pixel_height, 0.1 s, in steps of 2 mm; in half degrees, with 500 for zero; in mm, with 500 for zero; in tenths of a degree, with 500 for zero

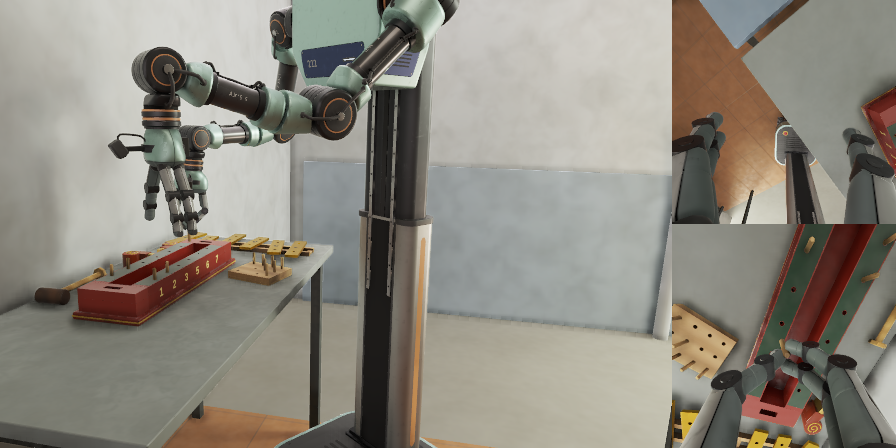R -400 292 1395, -6 100 -7, -97 -8 -22, 0, tips 0 -7 145, 12 9 147, -12 4 145. L -276 167 831, 0 100 0, -64 0 77, 126, tips 0 75 145, 12 -74 147, -12 -74 147. Base. Camera 1222, 0 20 98, 100 -2 0

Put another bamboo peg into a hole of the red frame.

R168224465501503500500t500506497i500491496m500499499 L165218527500500500500 B500500500
